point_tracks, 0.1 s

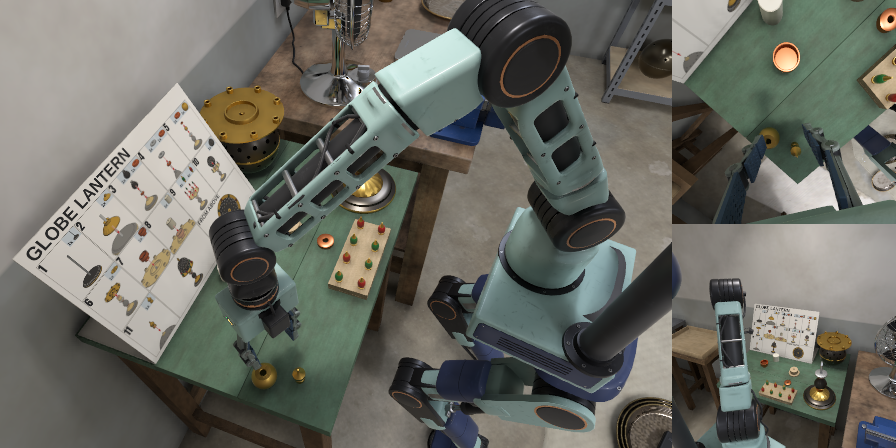R -106 198 759, 1 61 79, 75 -53 39, 65. Camera 799, 0 -61 -79
0: (260.7, 309.2, 0.664)
1: (249.7, 359.1, 0.742)
2: (291.4, 326.7, 0.775)

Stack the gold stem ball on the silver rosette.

0: (251.7, 326.0, 0.654)
1: (240.5, 375.2, 0.732)
2: (283.0, 341.8, 0.766)
